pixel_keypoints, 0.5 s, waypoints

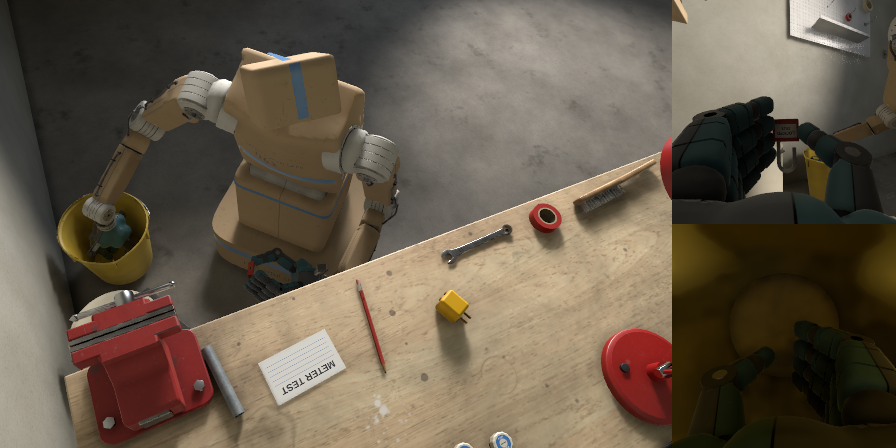R -789 90 1739, -12 50 86, -93 -37 8, 26, tips 0 -27 180, 43 24 183, 14 24 183, -14 24 183, -43 24 183. L -214 134 1308, -87 -23 -44, -3 -87 50, 32, tips 0 34 180, 43 -25 183, 14 -25 183, -14 -25 183, -43 -25 183. Camera 1707, 13 -50 -86

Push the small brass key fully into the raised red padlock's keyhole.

R276512511290535513280537507t500500500i500500500m500500500r500500500l500500500 L461582500423562497422580503t500476493i500511497m500513495r500514495l500511497
